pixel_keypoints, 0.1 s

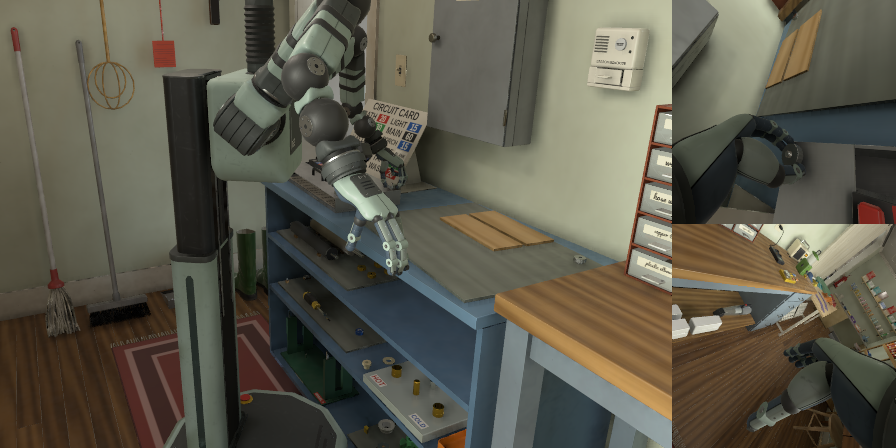R 57 44 830, -1 94 33, 69 25 -68, 81, tips 13 -10 103, 18 89 104, 3 90 105, -11 90 102. L 179 -125 1853, -1 94 33, -96 -11 28, 29, tips 12 -19 105, 20 -60 105, 5 -60 105, -8 -34 55. Base. Camera 566, 1 -94 -33

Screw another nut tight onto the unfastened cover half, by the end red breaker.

R542422500 L556385500548439500560441501t500497500i500503500m500503500r500500500 B500500500
